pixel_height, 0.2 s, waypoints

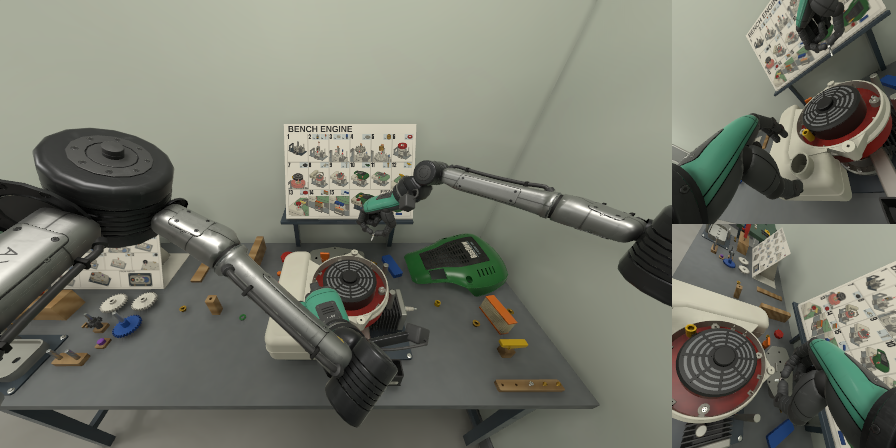R 101 386 473, 0 100 -1, -87 0 50, 0, tips 17 35 107, 19 54 108, 6 43 71, -10 41 63, -21 39 57. L -22 427 254, -16 94 31, 32 34 -88, 69, tips 15 -5 124, 24 -89 126, 6 -89 125, -10 -40 66, -21 -39 60. Base. Head 0 35. Camera 701, 0 59 80, 100 0 0

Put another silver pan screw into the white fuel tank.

R356229320501481500500t500502500i500498499m500500500r500500500l501500502 L324318274500500500499t500500500i500500500m501499501r500499500l500500500 B500500500 E500500
